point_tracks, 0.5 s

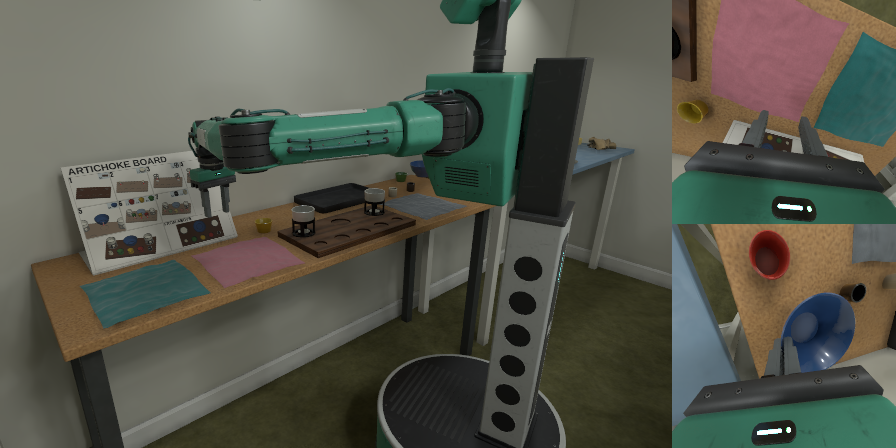R 433 -279 1982, -20 97 16, -72 -3 -69, 3. L -328 -38 1188, 0 94 35, -68 26 -69, 46. Base. Camera 523, -1 -94 -35
0: (435.4, 136.3, 1.963)
1: (430.8, 162.7, 1.990)
2: (427.9, 162.1, 1.974)
10: (211.3, 166.4, 1.146)
11: (205.4, 212.1, 1.165)
12: (226.0, 206.4, 1.211)
base: (0.000, 0.000, 0.000)

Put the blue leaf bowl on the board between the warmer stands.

0: (430.7, 122.3, 1.915)
1: (425.8, 149.5, 1.940)
2: (423.2, 148.8, 1.926)
10: (211.2, 166.5, 1.146)
11: (205.3, 212.2, 1.165)
12: (226.0, 206.5, 1.211)
